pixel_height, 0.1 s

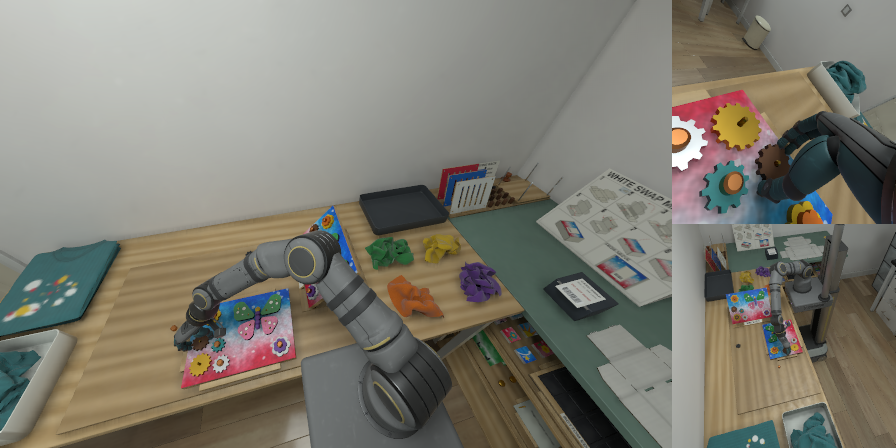R -396 704 203, 0 100 0, -90 0 -43, 45, tips 12 9 105, 18 66 106, 3 66 106. Base. Camera 748, 0 72 69, 100 0 0

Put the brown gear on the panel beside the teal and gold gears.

R196339059500500500506t500498500i500503500m500504500
